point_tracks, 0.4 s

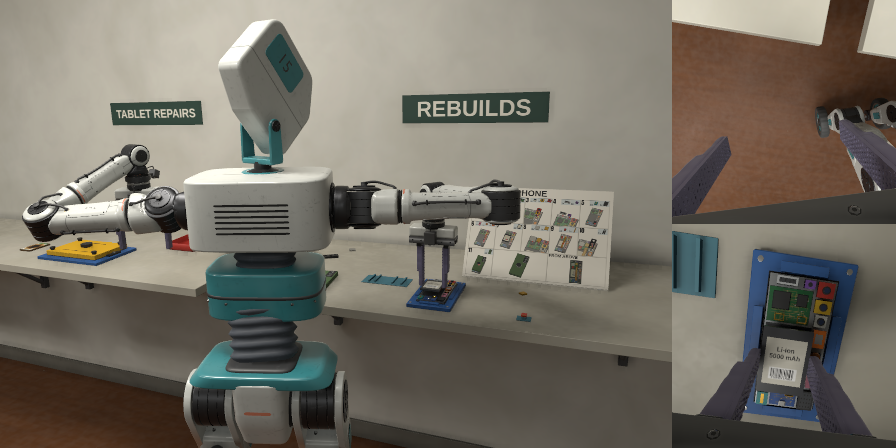R 279 166 1651, 4 97 24, 92 6 -40, 55. L -551 59 1666, 4 97 24, 99 -1 -11, 128. Base. Camera 616, -4 -97 -24
0: (432.4, 240.7, 1.622)
1: (419.4, 279.5, 1.666)
2: (445.2, 282.2, 1.636)
10: (140.1, 202.9, 1.637)
11: (169.5, 243.3, 1.658)
12: (120.7, 243.6, 1.674)
base: (0.000, 0.000, 0.000)

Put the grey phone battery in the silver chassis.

0: (432.4, 245.2, 1.627)
1: (420.2, 283.9, 1.670)
2: (444.4, 286.5, 1.641)
10: (140.1, 202.9, 1.637)
11: (169.5, 243.3, 1.657)
12: (120.7, 243.6, 1.674)
